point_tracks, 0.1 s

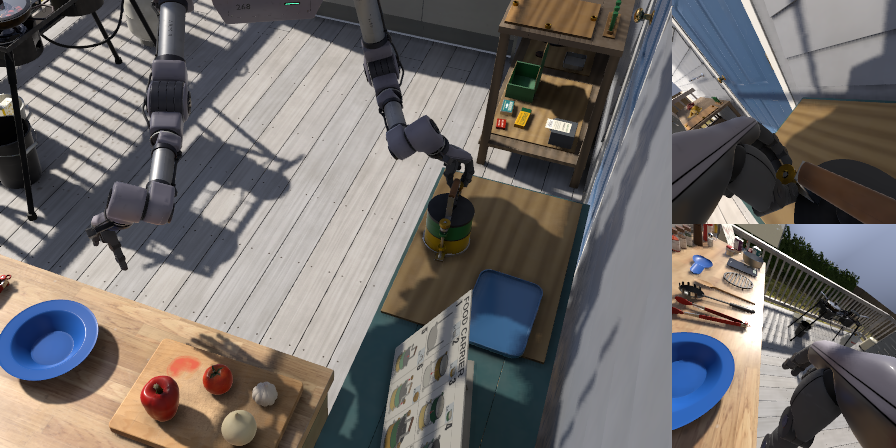R -513 65 1676, -2 79 61, -65 -48 60, 96, tips 15 -12 123, 26 105 124, 5 106 125, -16 106 122, -40 102 103. L 336 -109 2010, 9 80 59, -83 39 -40, 20, tips 15 -30 124, 22 -65 125, 5 -65 125, -11 -40 62, -27 -38 56. Base. Camera 1500, 1 -70 -71
0: (101.3, 209.2, 1.603)
1: (122.5, 264.3, 1.642)
2: (99.0, 238.8, 1.711)
3: (0.015, -0.012, 0.123)
4: (0.026, 0.105, 0.124)
5: (0.005, 0.106, 0.125)
6: (-0.016, 0.106, 0.122)
7: (-0.040, 0.102, 0.103)
10: (457.7, 145.6, 1.938)
11: (451.8, 186.1, 2.002)
12: (463.0, 180.6, 2.018)
13: (0.015, -0.030, 0.124)
14: (0.022, -0.065, 0.125)
15: (0.005, -0.065, 0.125)
16: (-0.011, -0.040, 0.062)
17: (-0.027, -0.038, 0.056)
base: (0.000, 0.000, 0.000)

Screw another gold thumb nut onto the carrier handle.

0: (101.4, 209.2, 1.603)
1: (122.6, 264.3, 1.642)
2: (99.1, 238.8, 1.711)
10: (458.3, 145.3, 1.939)
11: (453.8, 184.6, 2.006)
12: (461.3, 181.6, 2.015)
13: (0.017, -0.048, 0.119)
14: (0.021, -0.058, 0.123)
15: (0.005, -0.056, 0.122)
16: (-0.011, -0.040, 0.059)
17: (-0.027, -0.038, 0.054)
